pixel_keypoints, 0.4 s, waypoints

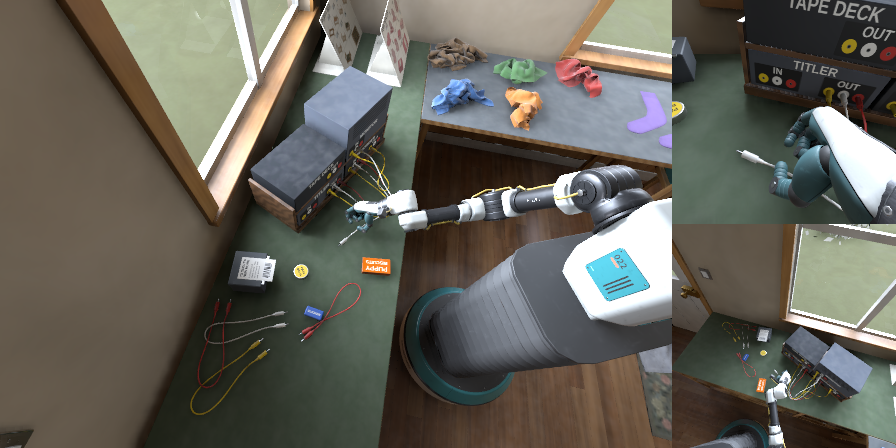R 67 11 1136, -36 73 58, -74 -61 30, 11, tips 17 28 106, 18 66 108, 6 44 74, -10 40 66, -21 39 59. Base. Camera 1054, 3 -48 -88

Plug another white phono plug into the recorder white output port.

R520483510511523508505516507t500500500i500500500m500500500r500500500l500500500 B500500500
